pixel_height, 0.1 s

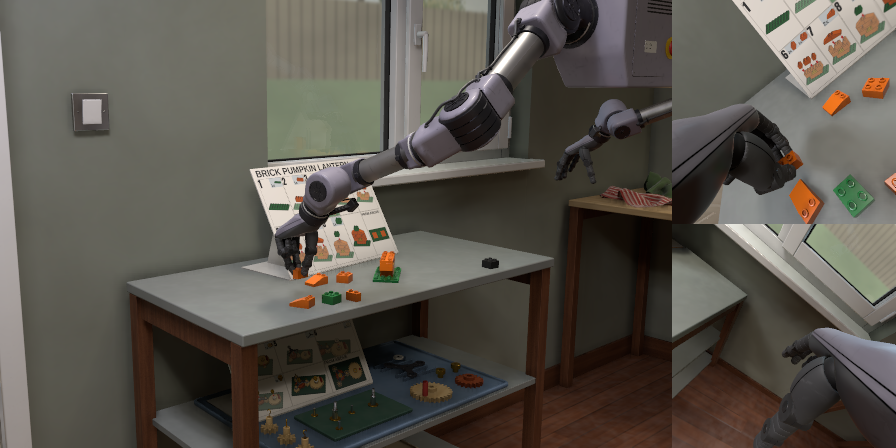R 734 279 2281, 0 100 0, -64 0 77, 96, tips 15 -12 123, 26 105 124, 5 106 125, -16 106 122, -40 102 103. L -76 402 1616, 0 100 0, 67 0 -74, 9, tips 15 -36 124, 22 -61 125, 5 -60 125, -12 -43 55, -28 -40 51. Base. Camera 477, 0 18 98, 100 0 0

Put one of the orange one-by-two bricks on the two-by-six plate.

R575177198 L315262080501519499491t505469485i499516494m500517491r500500500l500500500 B500500500
